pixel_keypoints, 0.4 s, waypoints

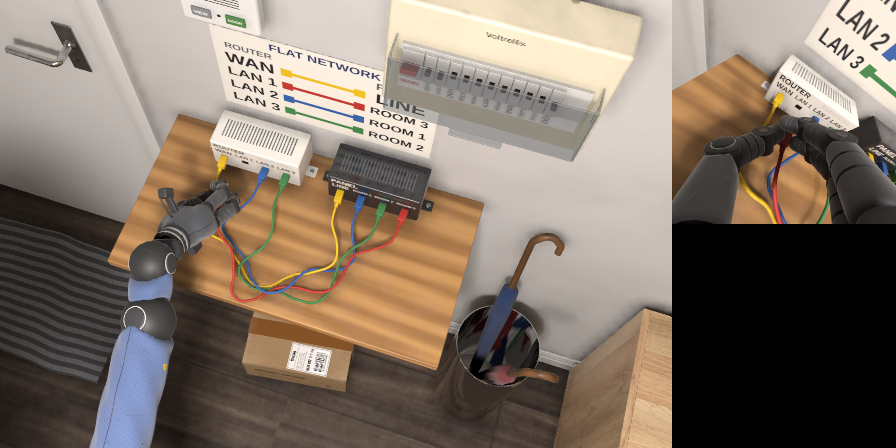R -234 -58 1512, 27 -47 84, 91 -17 -39, 0, tips 0 -10 175, 15 3 175, -15 18 178. Base. Camera 1432, 0 -40 -91

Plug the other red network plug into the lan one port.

R366478522390439520397437520t500510495i500498499m500486495 B500500500
